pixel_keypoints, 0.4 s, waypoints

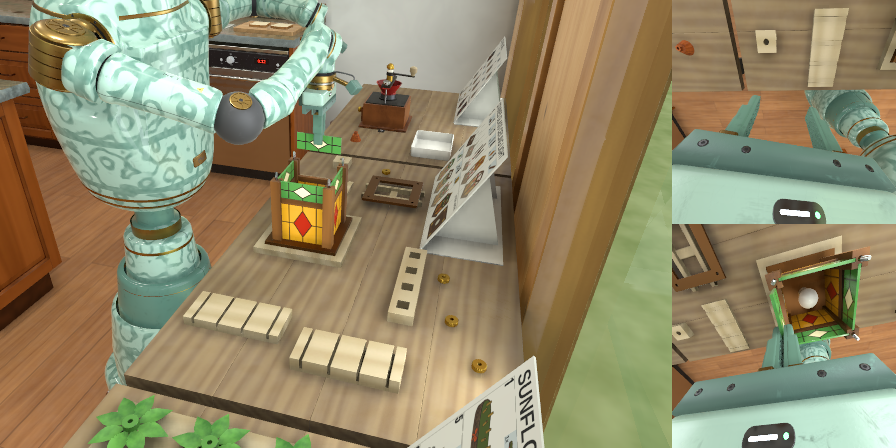R -39 -198 1179, -3 86 51, -26 48 -84, 3. L -65 -380 1470, -1 86 52, -49 45 -75, 64. Base. Camera 1468, 3 -86 -51

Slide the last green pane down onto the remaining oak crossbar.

R483305508482380505481383510 L476238500469308500484297500 B500500500
